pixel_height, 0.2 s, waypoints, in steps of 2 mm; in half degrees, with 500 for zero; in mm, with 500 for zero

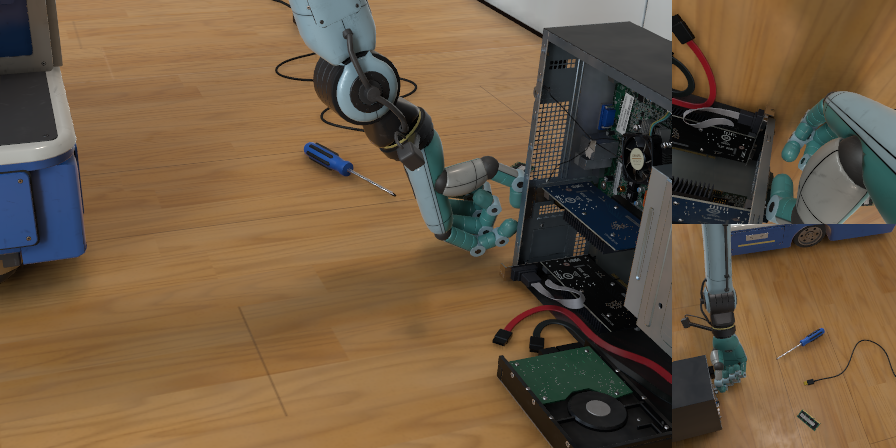R 233 506 978, 98 18 9, -19 97 15, 7, tips 20 38 127, 21 74 130, 7 51 88, -12 48 78, -25 46 71. Camera 573, 1 47 88, 100 -3 0

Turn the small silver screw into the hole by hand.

R524206038500500500502t501498501i500500500m500500500l500500500
